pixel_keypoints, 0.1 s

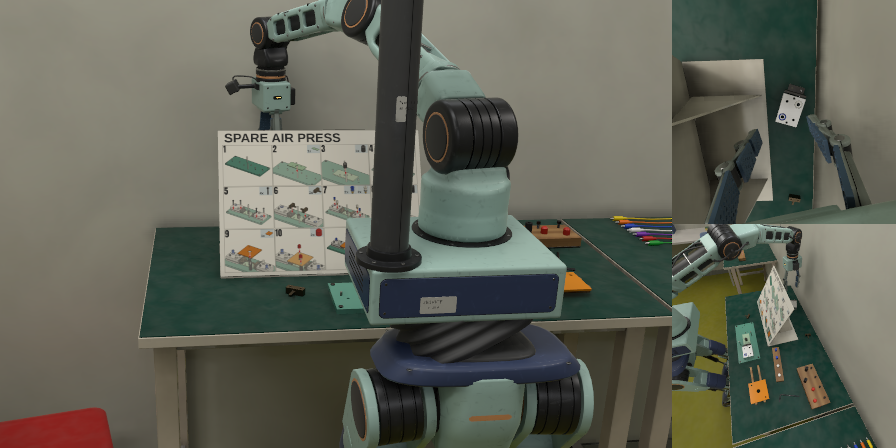R -144 -135 1831, -3 94 33, -37 -32 87, 70. Base. Camera 649, 3 -94 -33

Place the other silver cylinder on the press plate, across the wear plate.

R434327500440415500428399500 B500513500
